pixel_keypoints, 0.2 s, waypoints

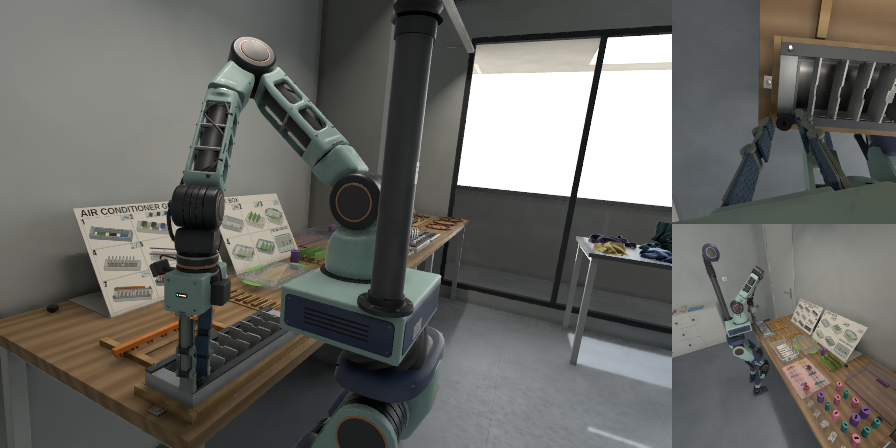R -237 248 630, -9 98 17, 13 -16 98, 36. Base. Camera 1211, 8 -98 -17

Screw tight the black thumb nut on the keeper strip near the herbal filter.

R361618501358732502361704499 B500500500
